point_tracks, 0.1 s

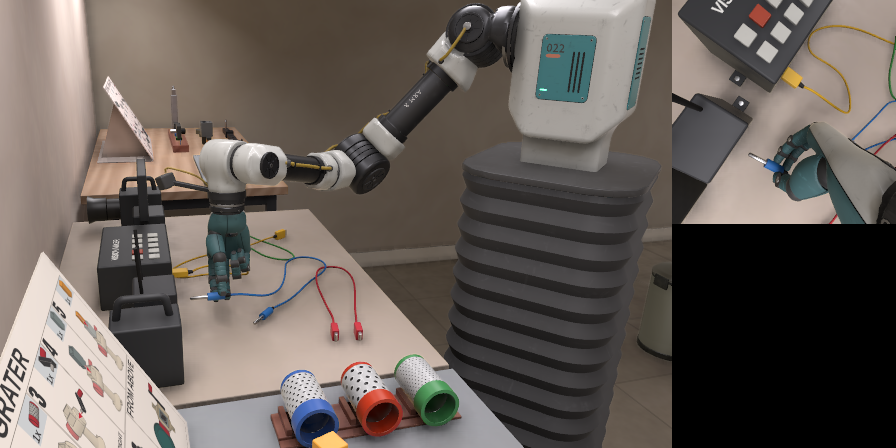R -196 114 1035, 13 90 -40, -20 42 88, 7, tips 14 36 124, 24 59 126, 6 57 125, -10 42 56, -22 42 51. Base. Camera 503, 4 -95 -32
0: (216.8, 226.3, 1.084)
1: (220.8, 287.3, 1.023)
2: (220.3, 292.4, 1.047)
3: (0.014, 0.036, 0.124)
4: (0.024, 0.059, 0.126)
5: (0.006, 0.057, 0.125)
6: (-0.010, 0.042, 0.056)
7: (-0.022, 0.042, 0.051)
base: (0.000, 0.000, 0.000)

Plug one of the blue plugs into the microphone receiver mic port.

0: (211.6, 232.1, 1.084)
1: (214.2, 293.6, 1.024)
2: (214.3, 297.5, 1.042)
3: (0.016, 0.048, 0.121)
4: (0.023, 0.052, 0.123)
5: (0.006, 0.053, 0.123)
7: (-0.021, 0.041, 0.052)
